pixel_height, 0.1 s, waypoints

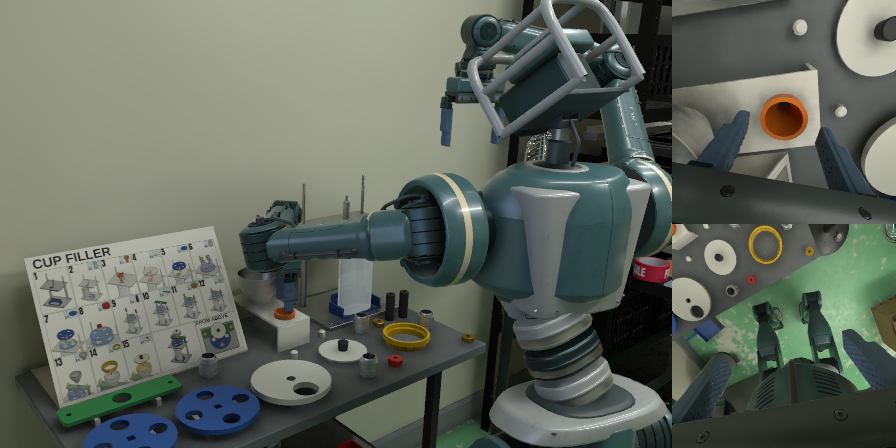R 278 191 1324, 0 100 0, 91 0 41, 110. L -103 598 1439, 0 100 1, 32 1 -95, 66. Base. Camera 705, 1 27 96, 100 -3 0

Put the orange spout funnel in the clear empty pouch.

R470138513 L284307087500500500500 B500500500
